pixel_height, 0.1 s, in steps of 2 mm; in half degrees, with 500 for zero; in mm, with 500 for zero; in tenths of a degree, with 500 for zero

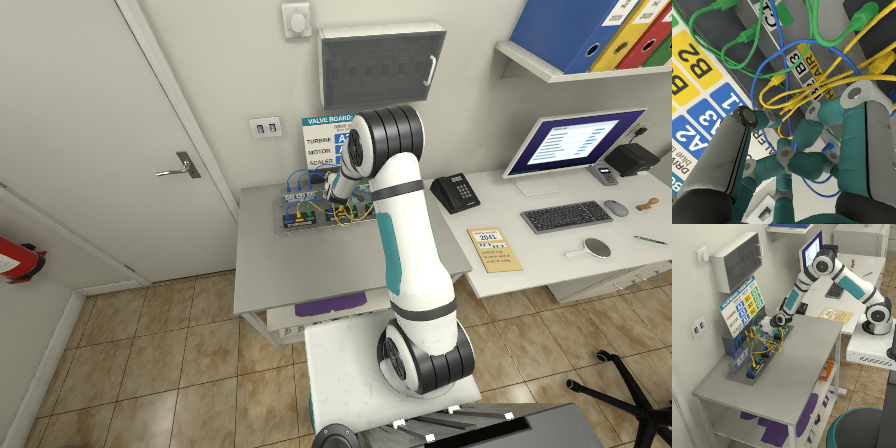R 11 725 752, -1 58 82, -99 10 -8, 27, tips 0 -17 146, 26 -8 108, 16 21 108, -12 16 146, 20 7 93. Base. Camera 1732, 0 81 59, 100 0 0

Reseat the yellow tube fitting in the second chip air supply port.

R337182497500500501501t500500499i500500500m500500500r500501500l499500501 B500500500
